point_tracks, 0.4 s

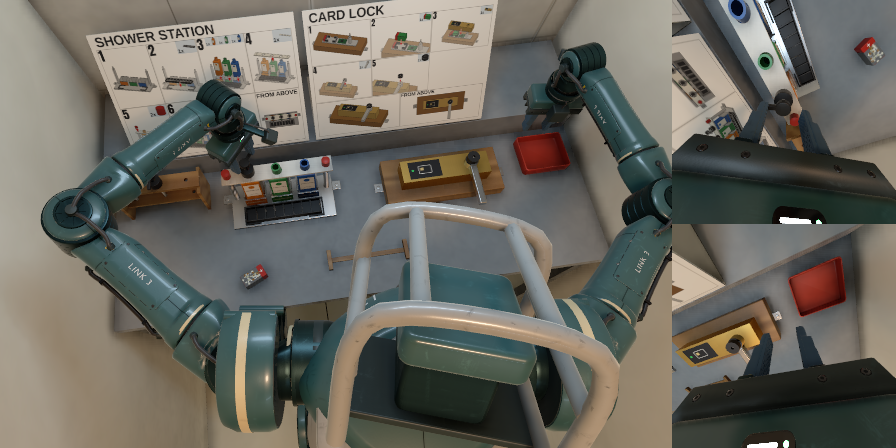R 455 -227 1042, 0 34 94, 100 -1 0, 34. L -203 -142 996, 1 34 94, -50 82 -29, 44. Base. Camera 1089, 0 -35 -94
0: (559.5, 91.0, 0.929)
1: (523.4, 123.4, 1.042)
2: (547.1, 123.3, 1.042)
10: (229.2, 128.3, 0.884)
11: (233.2, 169.4, 0.987)
12: (249.6, 146.6, 1.006)
base: (0.000, 0.000, 0.000)

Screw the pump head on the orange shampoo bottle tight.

0: (559.6, 90.9, 0.929)
1: (523.4, 123.3, 1.041)
2: (547.2, 123.2, 1.041)
10: (229.0, 128.3, 0.884)
11: (245.1, 170.4, 0.986)
12: (237.9, 145.5, 1.007)
